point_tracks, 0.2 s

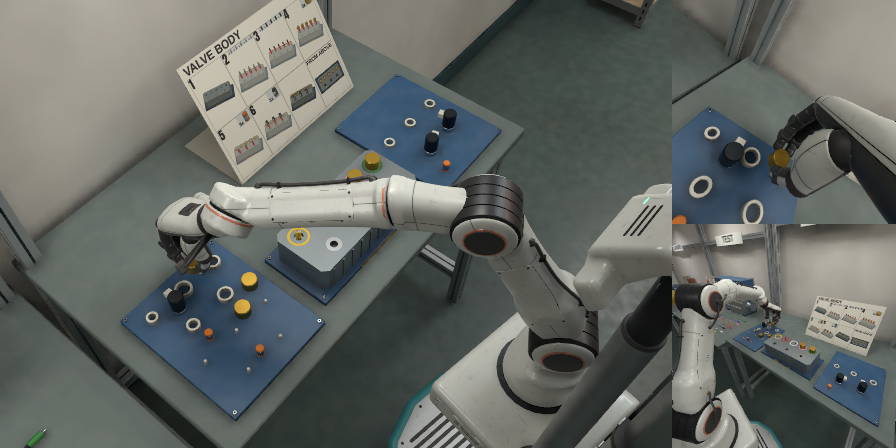R -289 74 1379, 0 59 81, -78 -51 37, 24, tips 22 43 176, 34 88 178, 9 88 178, -14 59 81, -31 59 73. Base. Camera 1224, 0 -59 -81
0: (180.5, 224.8, 1.282)
1: (199.0, 265.6, 1.370)
2: (183.7, 254.1, 1.387)
3: (0.022, 0.043, 0.176)
4: (0.034, 0.088, 0.178)
5: (0.009, 0.088, 0.178)
6: (-0.014, 0.059, 0.081)
7: (-0.031, 0.059, 0.073)
base: (0.000, 0.000, 0.000)

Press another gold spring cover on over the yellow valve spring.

0: (194.6, 215.8, 1.271)
1: (209.7, 255.6, 1.362)
2: (199.3, 247.9, 1.373)
3: (0.024, 0.073, 0.166)
4: (0.032, 0.074, 0.173)
5: (0.008, 0.074, 0.172)
6: (-0.014, 0.061, 0.080)
7: (-0.031, 0.060, 0.072)
